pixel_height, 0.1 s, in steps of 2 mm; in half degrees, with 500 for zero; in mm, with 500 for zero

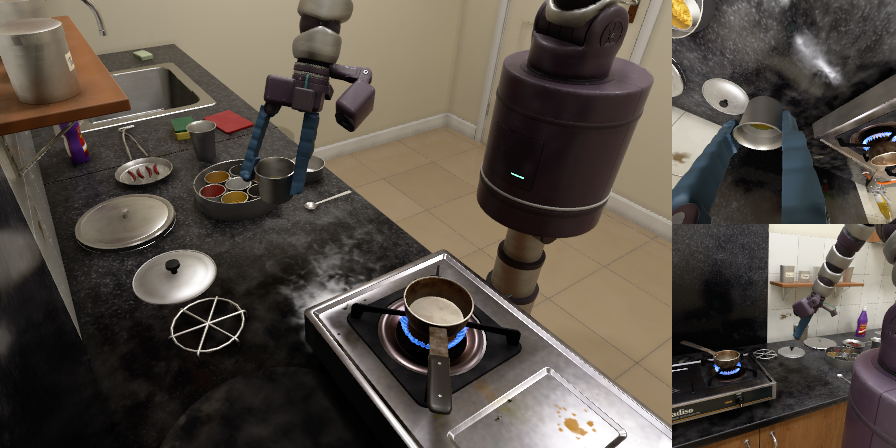R -77 448 733, -19 91 -37, 98 13 -18, 73. Camera 1485, 0 59 81, 100 0 0

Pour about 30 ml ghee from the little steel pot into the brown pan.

R309187528503494502490
